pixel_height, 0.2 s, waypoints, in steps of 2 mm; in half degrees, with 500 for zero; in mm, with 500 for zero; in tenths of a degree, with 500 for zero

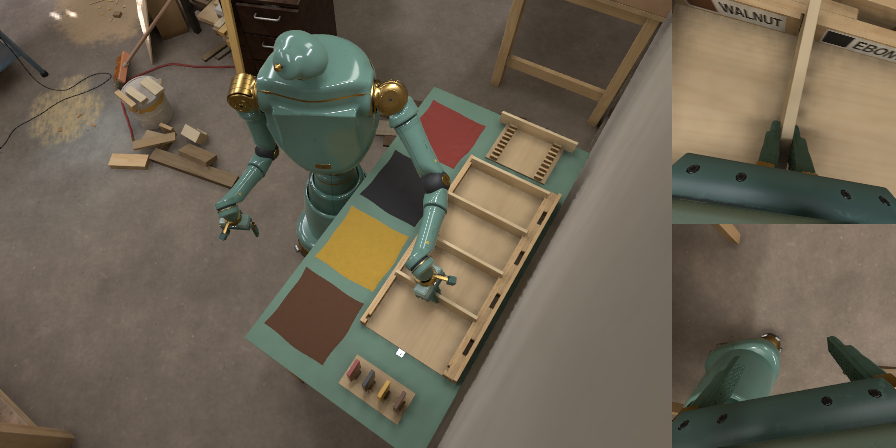R -535 1675 837, 0 100 0, -99 0 12, 110. L 191 1560 507, 31 92 -22, -57 0 -82, 11. Base. Camera 2396, -8 89 45, 100 9 0

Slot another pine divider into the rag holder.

R241232361 L436296418500500500511 B500500500
